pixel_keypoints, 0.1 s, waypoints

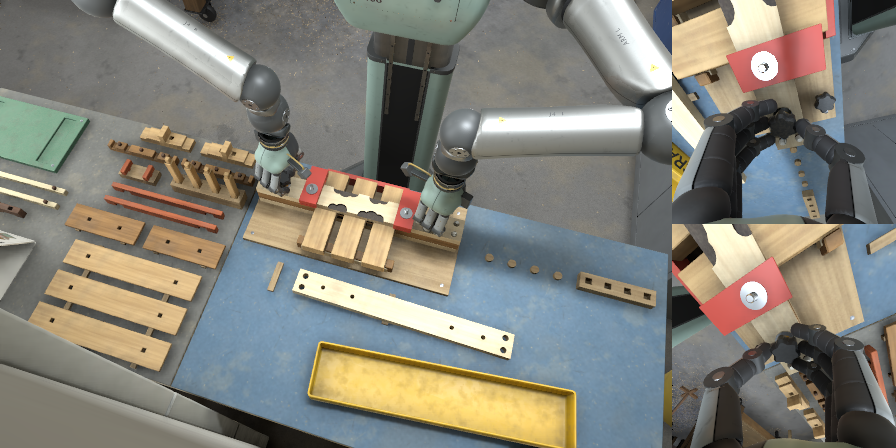R -116 -103 1140, 3 43 90, -67 68 -30, 28, tips 0 -22 145, 23 17 146, 0 24 147, -23 15 145. L 215 -16 1084, 3 45 89, 61 -72 34, 28, tips 0 22 145, 23 -17 145, 0 -24 147, -23 -17 145. Base. Camera 1064, -3 -44 -90

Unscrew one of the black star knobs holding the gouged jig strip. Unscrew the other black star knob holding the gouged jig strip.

R440384500452422498443438501t500507497i500500500m500491498r500500500 L608444501603478498595496502t500490497i500500500m500508498r500500500 B500500500
